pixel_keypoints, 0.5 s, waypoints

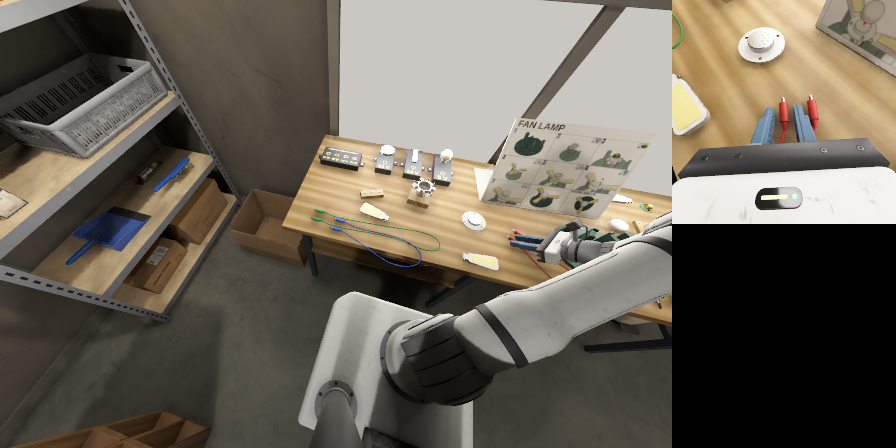R 628 59 782, -48 -13 87, 77 -54 34, 26. Base. Camera 708, 0 -53 -85

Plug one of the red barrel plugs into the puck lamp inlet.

R725535506677526511679522500 B500500500
